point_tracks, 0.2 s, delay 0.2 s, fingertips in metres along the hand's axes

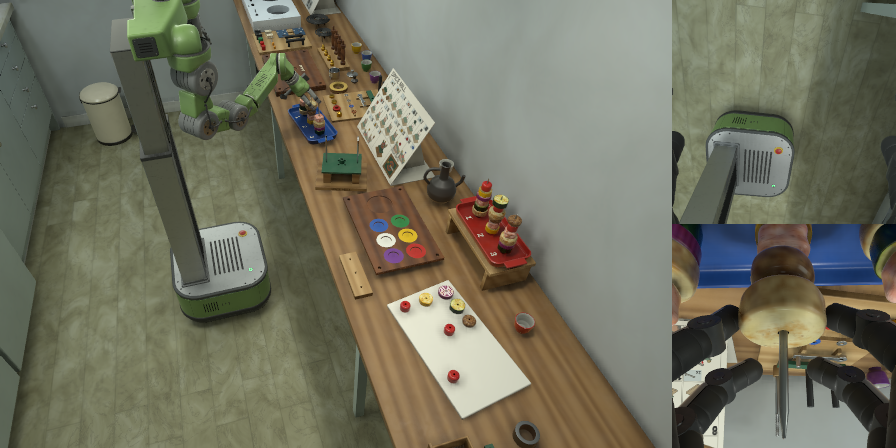R -97 -530 2172, 52 41 75, -41 -64 65, 45, tips 19 -31 147, 18 31 147, -18 22 145, -18 -22 145. L -705 -899 2490, 0 70 71, 93 -26 26, 126, tips 18 74 147, 18 -74 147, -18 -74 147, -18 74 147. Base. Camera 2141, 0 -70 -71
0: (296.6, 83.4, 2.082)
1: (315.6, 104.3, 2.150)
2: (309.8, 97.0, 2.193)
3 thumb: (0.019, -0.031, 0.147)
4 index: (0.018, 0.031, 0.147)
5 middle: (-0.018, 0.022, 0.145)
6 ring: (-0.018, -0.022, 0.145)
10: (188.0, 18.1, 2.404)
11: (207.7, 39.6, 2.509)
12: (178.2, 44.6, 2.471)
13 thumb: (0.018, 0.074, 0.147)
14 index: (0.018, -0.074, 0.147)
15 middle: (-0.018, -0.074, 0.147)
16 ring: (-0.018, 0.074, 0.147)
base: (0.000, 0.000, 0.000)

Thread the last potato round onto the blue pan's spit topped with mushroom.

0: (296.6, 85.5, 2.089)
1: (315.7, 106.3, 2.156)
2: (309.6, 98.7, 2.200)
3 thumb: (0.019, -0.032, 0.147)
4 index: (0.018, 0.032, 0.147)
5 middle: (-0.018, 0.024, 0.145)
6 ring: (-0.018, -0.024, 0.145)
10: (188.0, 18.1, 2.404)
11: (207.7, 39.6, 2.508)
12: (178.2, 44.6, 2.471)
